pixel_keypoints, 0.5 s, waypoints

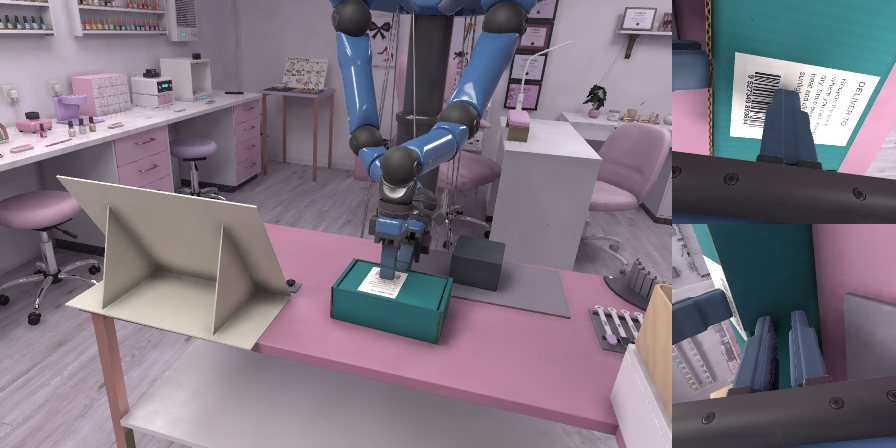R 144 111 1039, -33 72 -61, 12 67 73, 15. L 106 101 962, -8 96 26, -33 22 -92, 0. Base. Camera 546, 4 -92 -39

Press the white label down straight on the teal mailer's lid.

R576515498563564496564582501 L560484532552569530555563535 B500500500
